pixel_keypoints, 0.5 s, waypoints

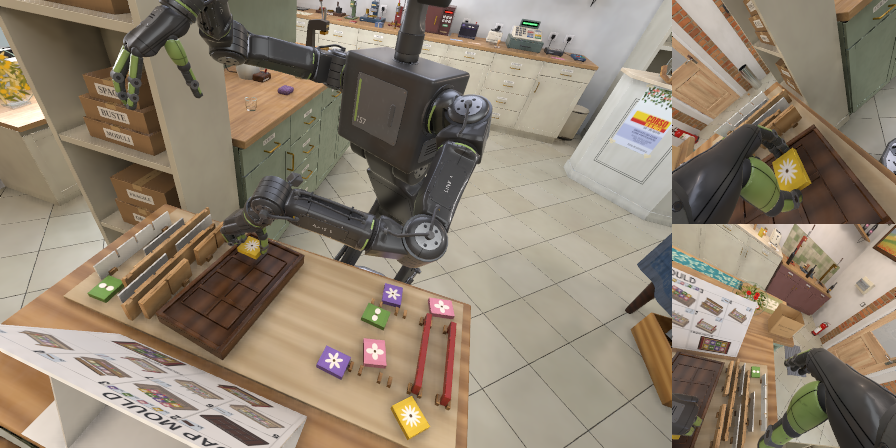R -309 -231 582, -10 76 64, -74 37 -56, 96, tips 15 -12 123, 21 106 124, 4 106 125, -13 107 122, -28 104 102. L -205 50 779, -1 73 68, 87 34 -35, 51, tips 15 -12 124, 24 -79 125, 7 -78 126, -10 -42 56, -22 -42 51. Base. Camera 647, 10 -76 -64

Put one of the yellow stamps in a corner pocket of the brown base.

R311193500 L403470525423531528404519519t501488499i500506500m500507499r500499499l500500500 B500500500
